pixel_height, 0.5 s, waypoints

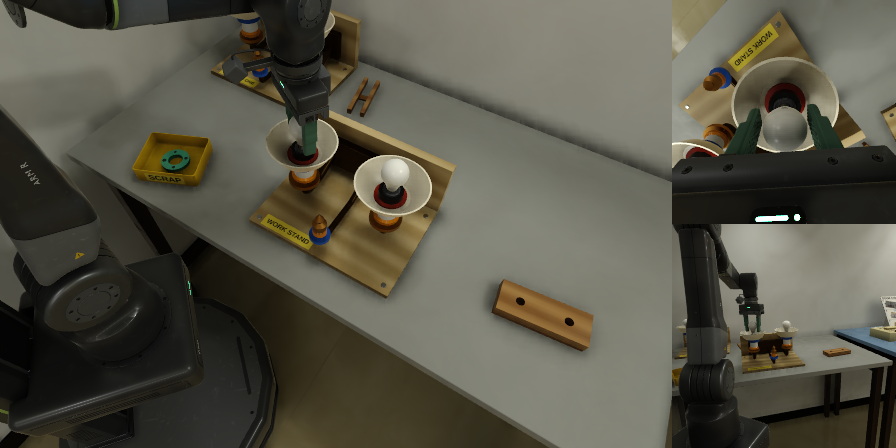R -45 478 502, 0 100 0, -44 0 90, 51. Camera 661, 2 83 56, 100 -2 0

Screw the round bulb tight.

R301134183500495500487
